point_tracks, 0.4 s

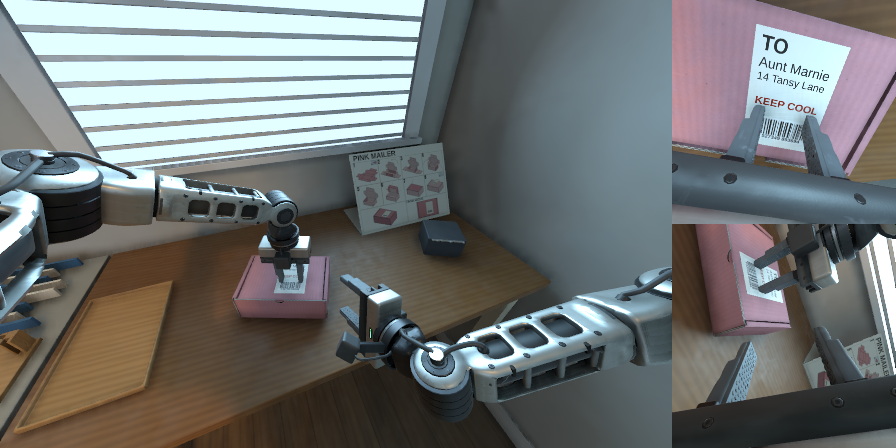R 22 142 440, -49 -19 85, 0 -98 -21, 60. L -116 137 577, 0 80 60, 100 1 -2, 39. Base. Camera 546, 0 -80 -59
0: (388.2, 332.4, 0.337)
1: (345.8, 313.5, 0.448)
2: (346.4, 276.4, 0.431)
10: (283.7, 240.9, 0.506)
11: (301.5, 276.3, 0.577)
12: (278.7, 275.9, 0.578)
base: (0.000, 0.000, 0.000)

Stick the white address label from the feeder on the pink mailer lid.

0: (388.1, 332.4, 0.337)
1: (345.8, 313.5, 0.448)
2: (346.4, 276.4, 0.431)
10: (281.6, 243.5, 0.487)
11: (300.3, 279.8, 0.558)
12: (276.7, 279.4, 0.559)
